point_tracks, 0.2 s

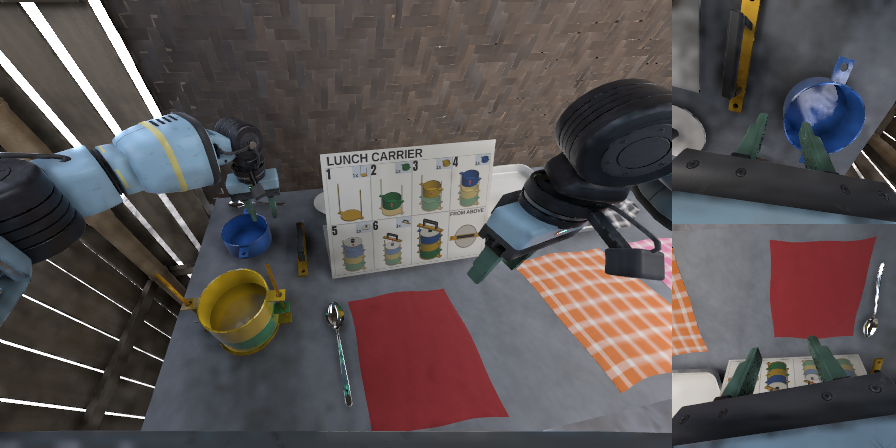R 244 66 343, 0 69 72, -94 25 -24, 61. L -191 -26 598, 1 70 72, -98 16 -14, 42. Base. Head 0 46. Camera 1306, 0 -70 -72
0: (548.1, 208.0, 0.257)
1: (514.1, 258.6, 0.353)
2: (473.5, 274.0, 0.334)
10: (250.7, 175.1, 0.511)
11: (251.2, 215.2, 0.593)
12: (275.0, 211.5, 0.602)
base: (0.000, 0.000, 0.000)
head: (0.001, 0.799)

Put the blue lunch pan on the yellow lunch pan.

0: (547.9, 208.0, 0.257)
1: (514.0, 258.6, 0.353)
2: (473.5, 273.9, 0.334)
10: (251.4, 177.6, 0.516)
11: (253.0, 216.9, 0.598)
12: (274.3, 213.6, 0.606)
